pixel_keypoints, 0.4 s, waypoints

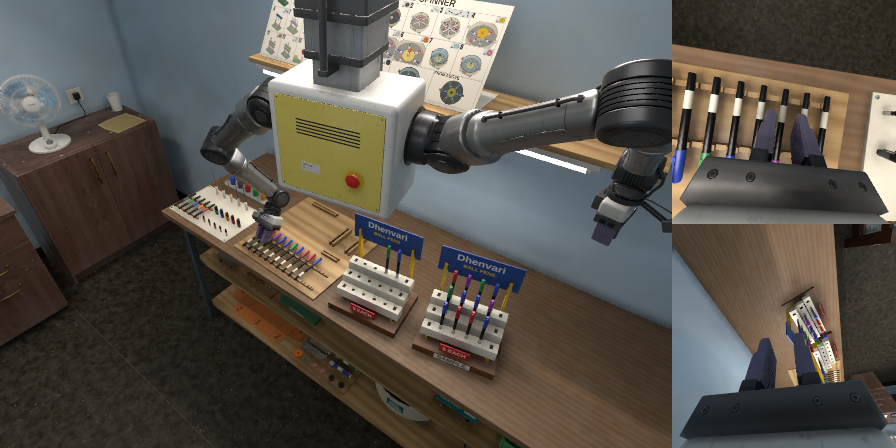R 607 23 974, 1 77 63, -74 43 -52, 24. L -287 52 1686, -37 91 18, -76 -41 51, 21. Base. Camera 1171, -1 -78 -63

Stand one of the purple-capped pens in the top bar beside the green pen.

R788449500 L438486512
